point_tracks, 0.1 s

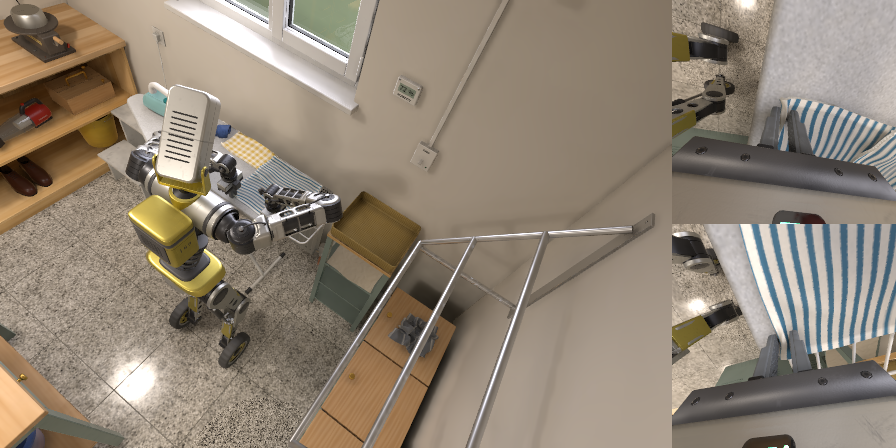R -272 -10 1570, -13 51 85, 59 -65 48, 17. L -465 -136 1618, -13 51 85, 52 -70 49, 13. Base. Camera 2195, 18 -57 -80
0: (272.5, 205.6, 1.469)
1: (270.1, 223.5, 1.561)
2: (275.8, 218.1, 1.579)
10: (228.6, 176.5, 1.516)
11: (234.4, 190.6, 1.626)
12: (229.6, 195.3, 1.610)
base: (0.000, 0.000, 0.000)

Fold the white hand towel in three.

0: (273.0, 205.3, 1.471)
1: (270.9, 222.9, 1.565)
2: (275.9, 218.1, 1.581)
10: (229.2, 176.1, 1.518)
11: (234.7, 190.4, 1.627)
12: (230.3, 194.8, 1.612)
